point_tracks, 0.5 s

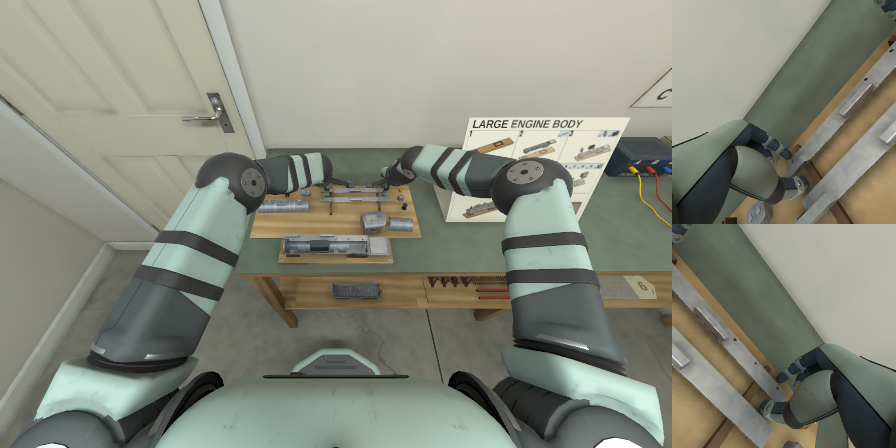R 164 -120 783, 1 56 83, -1 -83 56, 16, tips 13 20 105, 12 59 106, 5 36 62, -8 34 55. L -31 -119 782, 0 56 83, 1 83 -56, 15, tips 13 -20 105, 13 -59 106, 5 -36 62, -8 -34 55. Base. Head 0 55. Camera 1455, 0 -57 -82
0: (389.1, 160.9, 0.683)
1: (383.2, 192.0, 0.773)
2: (381.9, 184.4, 0.793)
3: (0.013, 0.020, 0.105)
4: (0.012, 0.059, 0.106)
5: (0.005, 0.036, 0.062)
6: (-0.008, 0.034, 0.055)
10: (324.7, 161.4, 0.682)
11: (325.9, 192.5, 0.772)
12: (326.0, 184.9, 0.791)
13: (0.013, -0.020, 0.105)
14: (0.013, -0.059, 0.106)
15: (0.005, -0.036, 0.062)
16: (-0.008, -0.034, 0.055)
base: (0.000, 0.000, 0.000)
head: (-0.001, 0.961)

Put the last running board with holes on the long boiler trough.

0: (389.0, 161.3, 0.684)
1: (382.8, 192.3, 0.773)
2: (381.5, 184.7, 0.793)
10: (324.9, 161.8, 0.683)
11: (326.0, 192.8, 0.773)
12: (326.2, 185.1, 0.793)
13: (0.012, -0.020, 0.105)
14: (0.013, -0.058, 0.106)
15: (0.005, -0.036, 0.061)
